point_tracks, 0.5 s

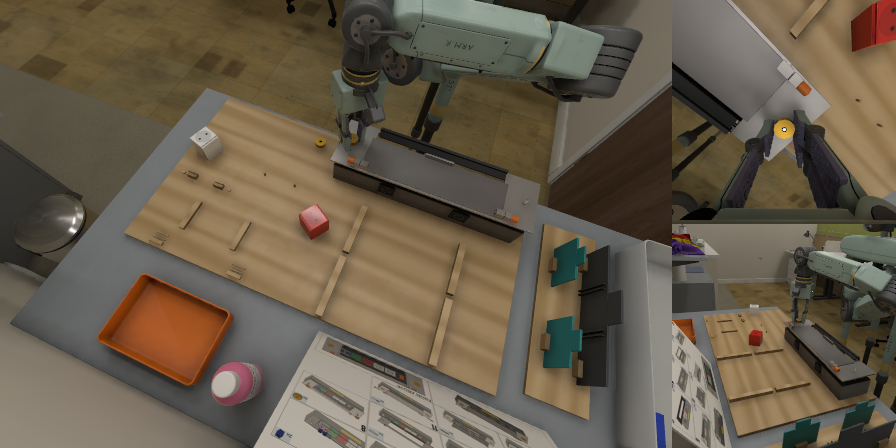R 35 -185 657, -3 43 90, -93 31 -18, 24. Base. Camera 624, 4 -42 -90
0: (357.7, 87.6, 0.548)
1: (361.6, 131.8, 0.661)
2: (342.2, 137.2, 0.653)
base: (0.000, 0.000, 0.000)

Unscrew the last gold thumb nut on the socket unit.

0: (357.7, 88.2, 0.548)
1: (355.4, 124.4, 0.668)
2: (348.1, 145.5, 0.644)
